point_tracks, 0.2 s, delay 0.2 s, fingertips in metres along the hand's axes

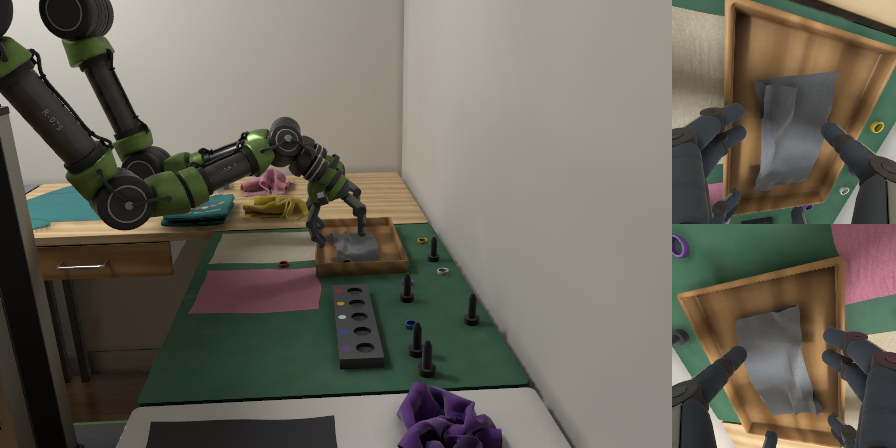R 11 24 1268, 25 91 33, -97 22 13, 74, tips 0 -46 146, 12 45 146, -12 45 146. L 5 -20 1393, 25 91 33, 96 -28 5, 73, tips 0 45 145, 12 -46 147, -12 -45 146. Base. Camera 509, -2 -94 -33
0: (326.3, 183.5, 1.229)
1: (360.5, 229.2, 1.262)
2: (319.8, 238.2, 1.275)
3 thumb: (0.000, -0.046, 0.146)
4 index: (0.012, 0.045, 0.146)
5 middle: (-0.012, 0.045, 0.146)
10: (324.3, 168.8, 1.353)
11: (355.2, 209.6, 1.395)
12: (318.7, 220.4, 1.390)
13 thumb: (0.000, 0.045, 0.145)
14 index: (0.012, -0.046, 0.147)
15 middle: (-0.012, -0.045, 0.146)
base: (0.000, 0.000, 0.000)

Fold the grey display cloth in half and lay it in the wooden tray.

0: (320.4, 167.5, 1.207)
1: (351.6, 216.8, 1.242)
2: (309.8, 223.2, 1.252)
3 thumb: (0.000, -0.045, 0.145)
4 index: (0.012, 0.044, 0.146)
10: (318.9, 154.3, 1.331)
11: (347.1, 198.3, 1.375)
12: (309.5, 206.5, 1.368)
13 thumb: (0.000, 0.044, 0.146)
14 index: (0.012, -0.045, 0.147)
